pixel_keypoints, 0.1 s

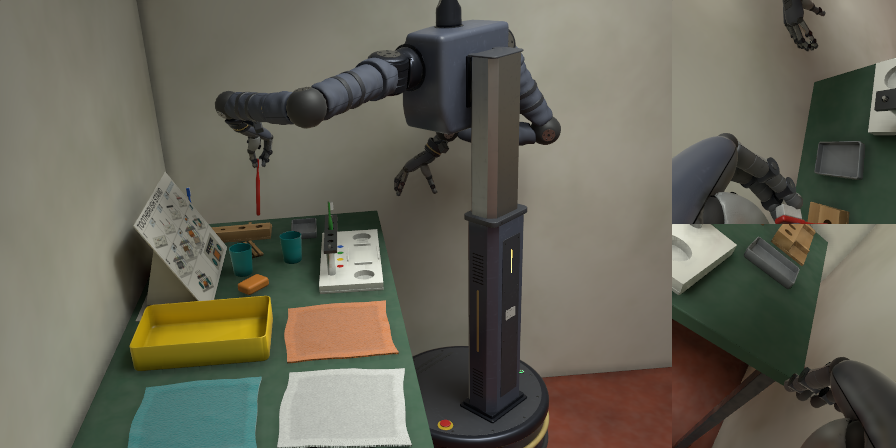R 264 -108 2380, 7 92 38, -99 4 9, 96, tips 15 -12 123, 21 106 124, 4 106 125, -13 107 122, -28 104 102. L -221 -176 2070, -12 83 54, -70 32 -64, 6, tips 15 -35 124, 23 -59 126, 7 -53 125, -10 -42 58, -22 -41 53. Base. Camera 906, -7 -92 -38

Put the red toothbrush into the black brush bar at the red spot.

R578398500 L433353488428411491434409488t502493498i499506498m500500500r500500500l500500500
